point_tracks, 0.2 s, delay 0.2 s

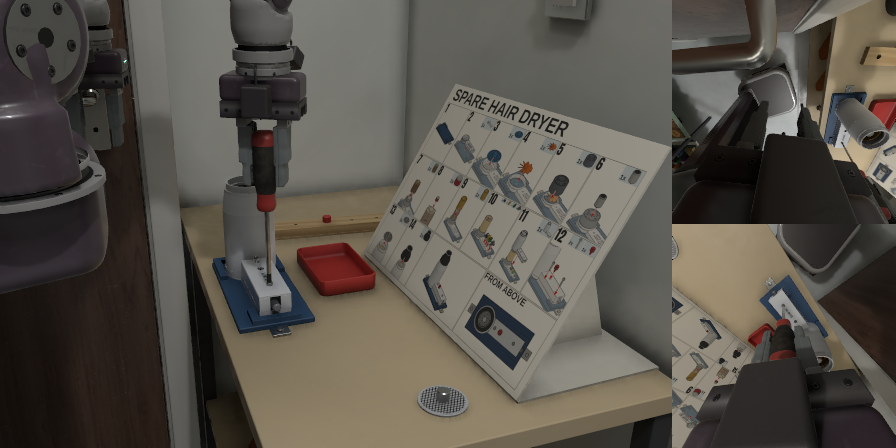R -87 -61 833, -1 94 35, -99 -6 13, 30. L -345 -127 980, 0 94 35, 100 -3 8, 43. Base. Camera 429, 0 -94 -35
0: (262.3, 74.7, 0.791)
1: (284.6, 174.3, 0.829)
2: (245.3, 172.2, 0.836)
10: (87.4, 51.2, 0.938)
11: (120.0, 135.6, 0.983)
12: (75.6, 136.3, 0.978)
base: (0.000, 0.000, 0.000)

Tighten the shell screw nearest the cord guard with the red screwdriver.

0: (260.5, 69.7, 0.789)
1: (271.8, 168.4, 0.832)
2: (255.6, 169.1, 0.829)
10: (87.8, 51.3, 0.938)
11: (120.3, 135.6, 0.983)
12: (75.9, 136.3, 0.978)
base: (0.000, 0.000, 0.001)
